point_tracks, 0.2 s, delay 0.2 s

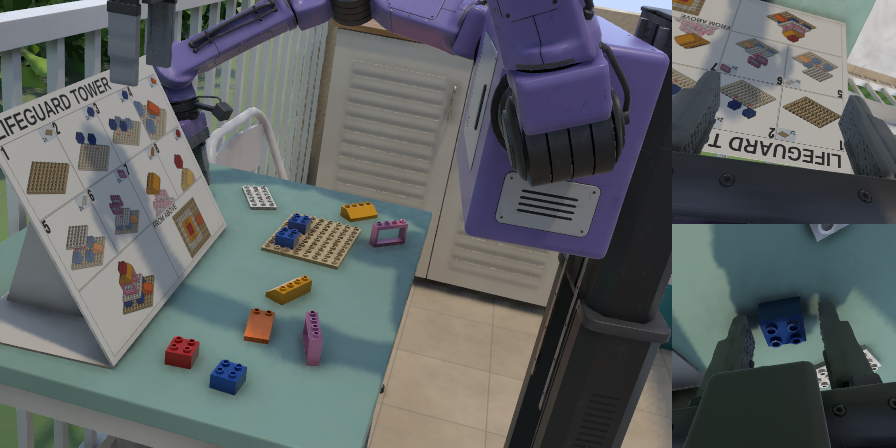R -255 -73 1302, 13 93 35, 22 -37 90, 53. L -216 -178 800, -14 90 40, -12 39 -91, 94. Base. Camera 515, 14 -90 -40
0: (181.4, 118.1, 1.260)
1: (186.3, 189.5, 1.268)
2: (202.5, 176.7, 1.335)
10: (145.6, -50.9, 0.752)
11: (121.5, 72.9, 0.748)
12: (159.3, 54.1, 0.852)
base: (0.000, 0.000, 0.000)

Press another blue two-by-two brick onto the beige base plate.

0: (181.3, 118.2, 1.260)
1: (190.0, 186.7, 1.283)
2: (198.9, 179.6, 1.320)
10: (145.4, -50.9, 0.752)
11: (121.4, 73.0, 0.748)
12: (159.2, 54.2, 0.852)
